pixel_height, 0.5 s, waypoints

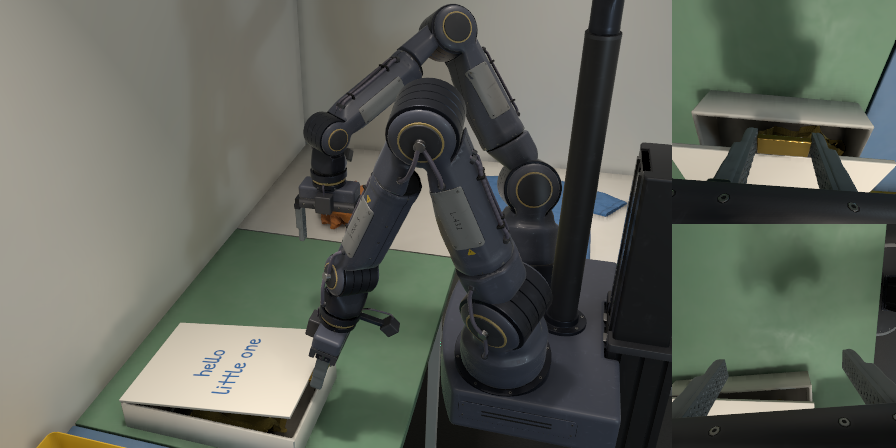R -35 753 1238, 0 100 0, 95 0 -30, 110. L -53 864 975, -25 97 8, -30 0 -95, 50. Base. Camera 984, -2 50 86, 100 3 0

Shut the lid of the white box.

R331236231 L325384084498500496496 B500500500
